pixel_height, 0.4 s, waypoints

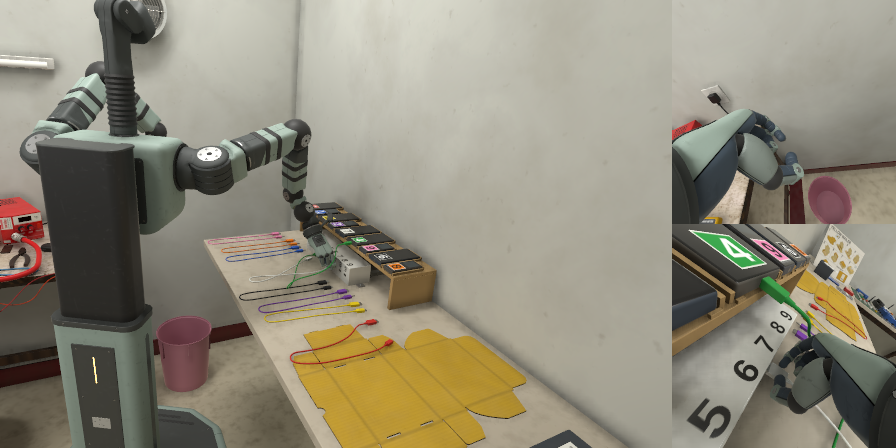R 27 620 1320, 26 95 14, 41 2 -91, 3, tips 11 28 92, 16 51 94, 6 37 53, -8 36 47. L -607 446 1641, 31 87 39, 78 0 -63, 11, tips 15 -23 90, 14 -56 91, 6 -36 62, -8 -34 55. Base. Camera 647, 3 33 94, 100 -8 0

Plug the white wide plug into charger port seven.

R327266027500500500497t507526480i506472476m500500500r500500500 L168178201500500500501t500501500i500501500m500500500r500500500 B500500500
